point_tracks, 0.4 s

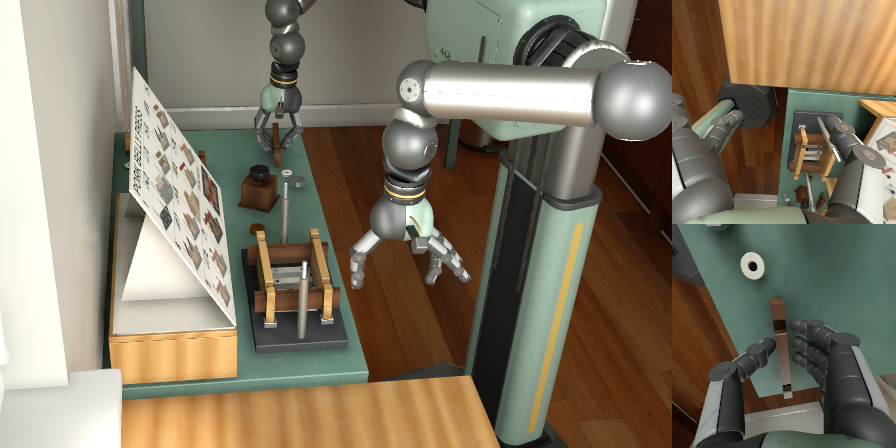R -137 -188 2165, -14 83 54, -99 -7 -14, 18, tips 0 -19 145, 23 16 147, 0 16 147, -23 17 147. L 90 81 1446, -6 83 55, -98 5 -17, 96, tips 0 58 145, 23 -102 129, 0 -56 147, -23 -102 129. Base. Camera 1078, 6 -83 -55
0: (280.8, 93.1, 2.100)
1: (283.3, 141.3, 2.168)
2: (267.0, 139.9, 2.163)
3: (0.000, -0.019, 0.145)
4: (0.023, 0.016, 0.147)
5: (0.000, 0.016, 0.147)
6: (-0.023, 0.017, 0.147)
10: (401.4, 209.6, 1.380)
11: (356.5, 278.0, 1.436)
12: (431.0, 273.8, 1.456)
13: (0.000, 0.058, 0.145)
14: (0.023, -0.102, 0.129)
15: (0.000, -0.056, 0.147)
16: (-0.023, -0.102, 0.129)
base: (0.000, 0.000, 0.000)

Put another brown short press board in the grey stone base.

0: (281.2, 94.0, 2.102)
1: (279.9, 141.9, 2.168)
2: (271.1, 141.1, 2.165)
3: (0.000, -0.016, 0.145)
4: (0.023, 0.007, 0.147)
5: (0.000, 0.009, 0.147)
6: (-0.023, 0.009, 0.147)
10: (401.6, 209.5, 1.380)
11: (356.7, 277.9, 1.436)
12: (431.2, 273.8, 1.456)
13: (0.000, 0.059, 0.146)
14: (0.023, -0.103, 0.129)
16: (-0.023, -0.103, 0.129)
